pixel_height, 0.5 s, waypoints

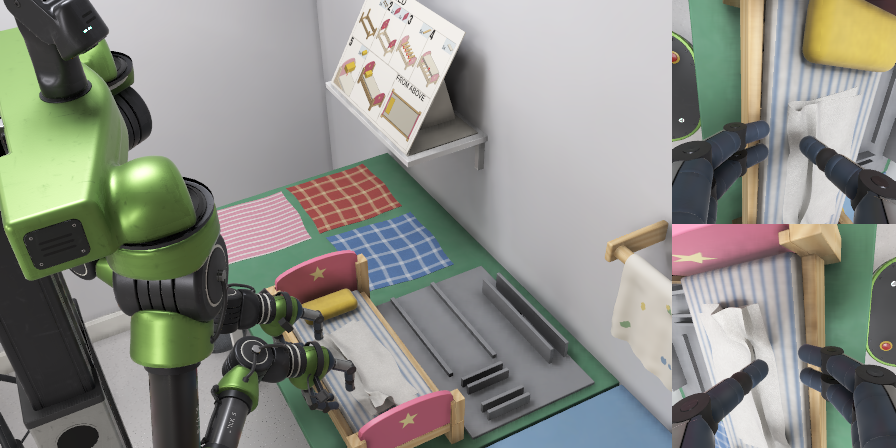R -88 1167 982, 40 90 18, -82 44 -37, 26, tips 0 -23 146, 12 21 147, -12 21 147. L -150 1167 1121, 40 90 18, 82 -44 37, 26, tips 0 22 145, 12 -21 146, -12 -21 147. Base. Camera 1292, -5 61 79, 100 8 0

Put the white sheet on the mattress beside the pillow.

R336392128498500504501t500500500i500500500m500500500 L306341129499500503501t500501500i500500500m500500500 B500500500
